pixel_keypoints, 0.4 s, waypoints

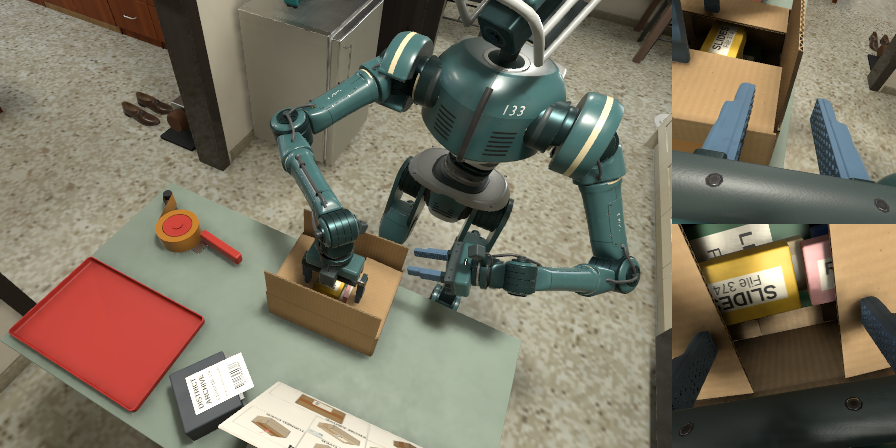R -7 139 876, -5 63 78, 92 34 -21, 110. L 179 84 879, -89 -11 45, 39 -69 61, 44. Base. Camera 893, 6 -62 -79

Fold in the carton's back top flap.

R498546502471578502521607502 L612554521560532501557543529 B500499500
